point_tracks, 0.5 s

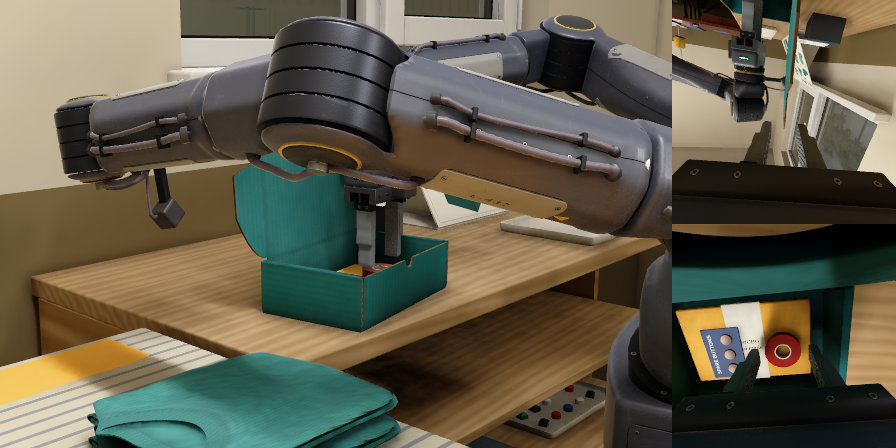R 58 37 1164, -1 98 20, 53 -17 83, 59. L -109 -119 1023, 53 -17 83, -84 -5 53, 30. Base. Camera 326, 1 -98 -20
0: (380.6, 160.3, 1.140)
1: (363.8, 256.8, 1.132)
2: (393.3, 245.2, 1.197)
10: (169.7, 129.0, 0.923)
11: (224.4, 120.7, 1.036)
12: (258.4, 120.2, 1.009)
base: (0.000, 0.000, 0.000)

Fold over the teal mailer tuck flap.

0: (428.1, 133.7, 1.234)
1: (403.9, 211.9, 1.196)
2: (415.8, 219.9, 1.230)
10: (190.8, 128.0, 0.951)
11: (241.1, 120.1, 1.064)
12: (274.7, 118.7, 1.038)
